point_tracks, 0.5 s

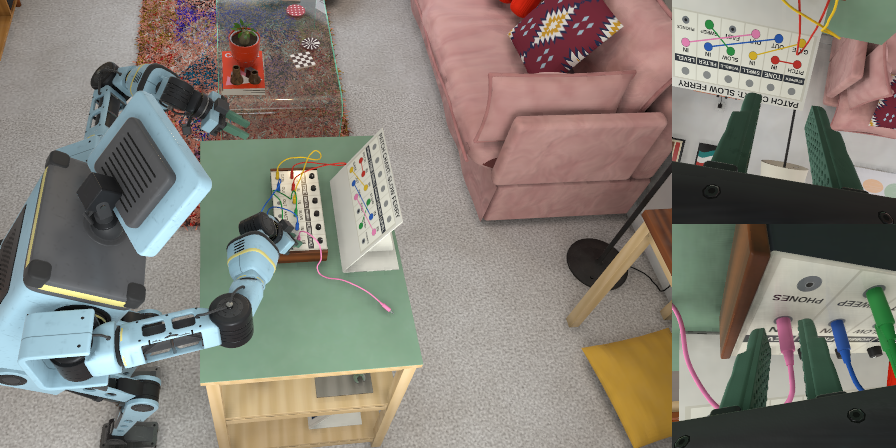R -120 47 1847, 43 17 89, -61 -67 43, 22. L -255 -263 1759, 76 36 54, -4 -81 59, 34. Base. Camera 2350, 8 -59 -81
0: (272.5, 232.5, 1.741)
1: (298.0, 244.1, 1.838)
2: (289.6, 234.2, 1.856)
10: (205.7, 108.4, 1.694)
11: (243.8, 121.2, 1.775)
12: (242.8, 135.3, 1.743)
base: (0.000, 0.000, 0.000)

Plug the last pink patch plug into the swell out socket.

0: (265.7, 225.8, 1.689)
1: (292.2, 238.0, 1.787)
2: (283.7, 227.8, 1.805)
10: (205.6, 108.5, 1.694)
11: (243.7, 121.3, 1.775)
12: (242.7, 135.4, 1.743)
